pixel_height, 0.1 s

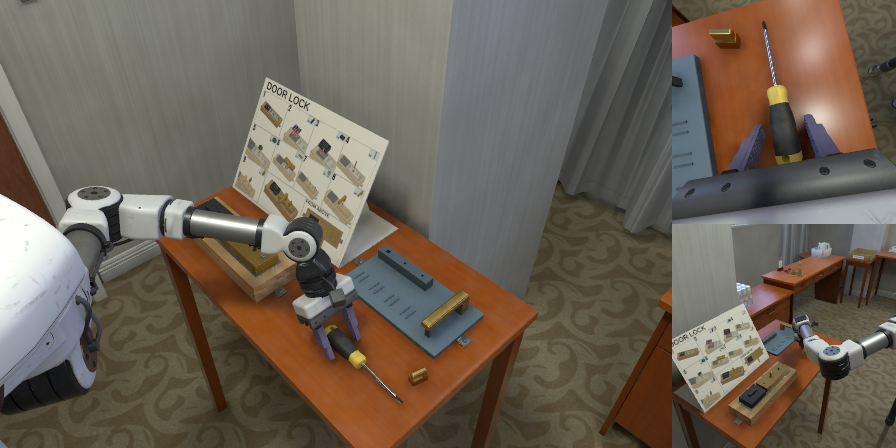R -20 846 636, 28 90 -33, -75 -1 -66, 56. Base. Camera 865, -2 65 76, 100 4 0

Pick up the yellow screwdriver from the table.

R341341021487500488500 B500500500
